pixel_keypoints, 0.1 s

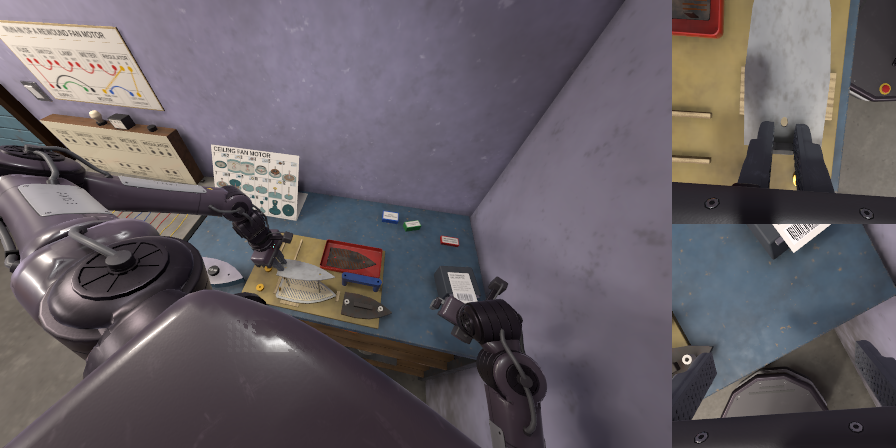R 307 244 575, 20 37 91, 81 46 -37, 110. L -181 134 745, 24 65 72, -22 76 -61, 15. Head 36 51. Camera 837, 0 -63 -78

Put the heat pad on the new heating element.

R635642501 L425530495441567499444557491 E500500
